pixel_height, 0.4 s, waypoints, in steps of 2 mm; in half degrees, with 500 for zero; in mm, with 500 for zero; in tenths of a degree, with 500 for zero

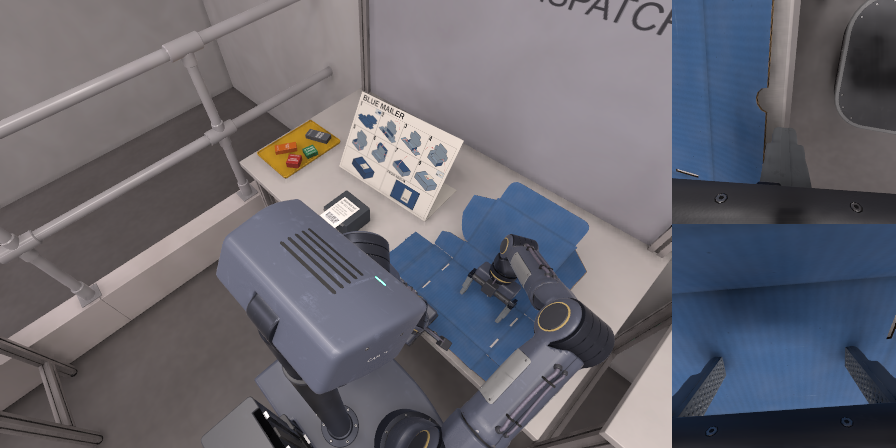R 328 1014 436, -25 94 -22, 65 0 -76, 110. L 142 1006 362, 20 96 17, -74 26 -62, 0. Base. Camera 1831, -7 80 59, 100 9 0

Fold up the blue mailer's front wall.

R479305405499499501501 L423325411499500500501 B500500500
